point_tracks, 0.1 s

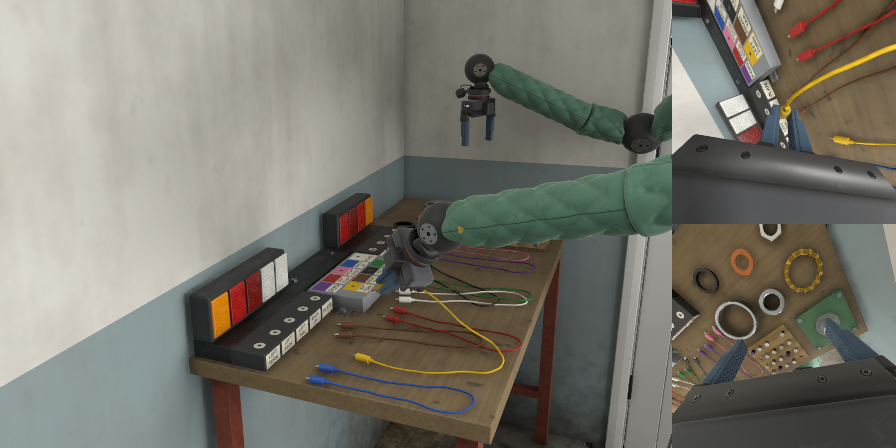R 429 -257 1962, 3 95 30, 74 -22 63, 110. L 94 118 1261, -43 54 72, 20 84 -51, 13. Camera 604, -3 -95 -30
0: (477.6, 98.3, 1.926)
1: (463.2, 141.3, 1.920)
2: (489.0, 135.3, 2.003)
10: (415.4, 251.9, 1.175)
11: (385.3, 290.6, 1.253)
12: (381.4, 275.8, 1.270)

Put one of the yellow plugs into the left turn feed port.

0: (477.4, 98.5, 1.926)
1: (462.9, 141.5, 1.921)
2: (488.7, 135.5, 2.003)
10: (410.0, 247.8, 1.209)
11: (384.9, 281.9, 1.297)
12: (378.9, 273.8, 1.302)
